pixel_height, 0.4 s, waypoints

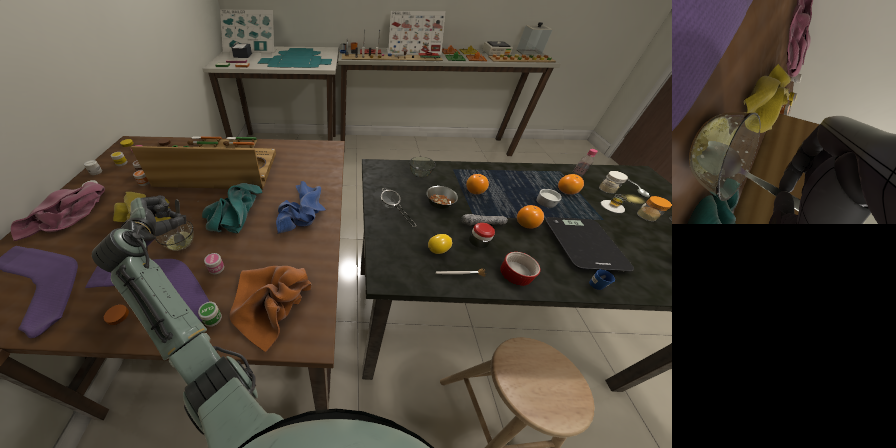R -443 557 618, 42 43 80, -87 -4 48, 0, tips 22 45 129, 25 64 130, 8 53 80, -13 50 72. Base. Head 0 44. Camera 666, 0 70 72, 100 0 0

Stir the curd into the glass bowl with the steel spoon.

R185206109500500500501t502504498i500498499m500500500r500499500
